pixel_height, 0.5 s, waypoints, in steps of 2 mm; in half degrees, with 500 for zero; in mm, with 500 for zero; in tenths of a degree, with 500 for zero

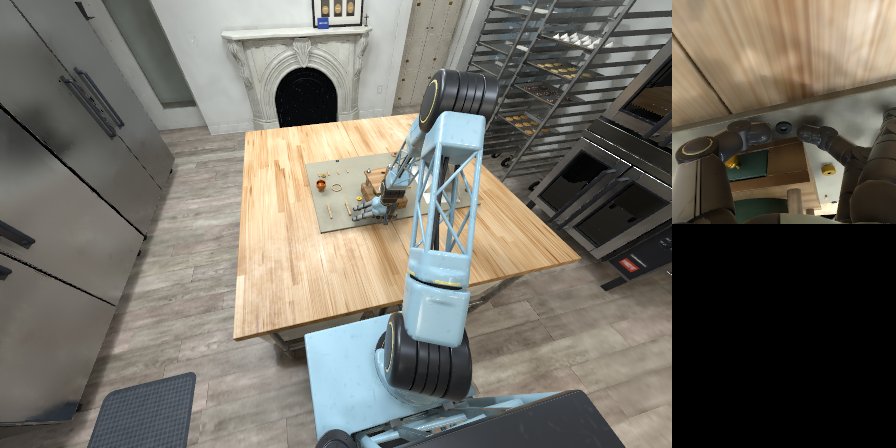R 219 874 768, -4 96 29, -100 -6 6, 29, tips 0 -27 156, 30 124 157, 0 26 160, -30 122 160. Base. Camera 1793, 0 77 64, 100 0 0

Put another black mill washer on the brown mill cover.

R377217457500500501479t500507501i500499501m500488500r500502497 B500500500
